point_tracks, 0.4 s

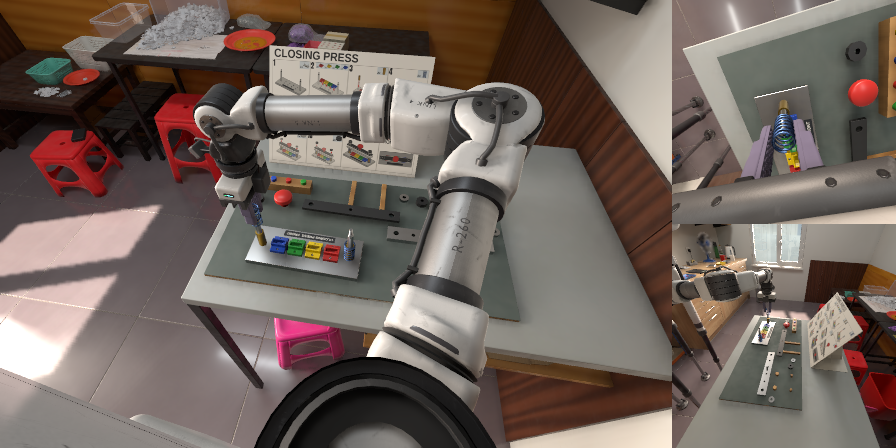R -166 -23 641, 0 62 78, 19 -77 61, 25. Base. Camera 1415, 0 -63 -78
0: (238.8, 166.0, 0.547)
1: (249.0, 219.9, 0.627)
2: (256.7, 203.4, 0.654)
base: (0.000, 0.000, 0.000)

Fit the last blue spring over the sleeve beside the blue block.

0: (242.3, 178.7, 0.571)
1: (252.1, 228.2, 0.653)
2: (258.8, 213.3, 0.678)
